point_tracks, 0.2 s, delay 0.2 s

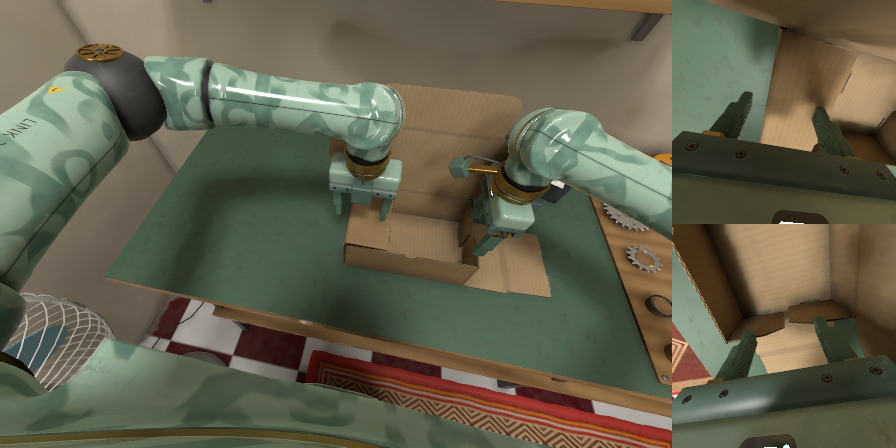R 264 13 522, -1 55 84, 18 -82 54, 71. L 48 -26 540, 1 55 84, 98 16 -11, 74. Base. Head 12 57. Camera 530, 0 -55 -83
0: (512.0, 188.2, 0.422)
1: (479.5, 251.6, 0.497)
2: (474.9, 210.6, 0.547)
10: (365.1, 164.3, 0.439)
11: (384.6, 213.0, 0.534)
12: (336.1, 205.6, 0.545)
base: (0.000, 0.000, 0.000)
head: (0.207, 0.988)

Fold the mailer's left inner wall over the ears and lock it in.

0: (508.4, 192.4, 0.431)
1: (477.4, 254.6, 0.506)
2: (473.0, 213.9, 0.556)
10: (359.3, 192.9, 0.459)
11: (373.1, 223.1, 0.567)
12: (340.9, 217.9, 0.574)
head: (0.209, 0.987)
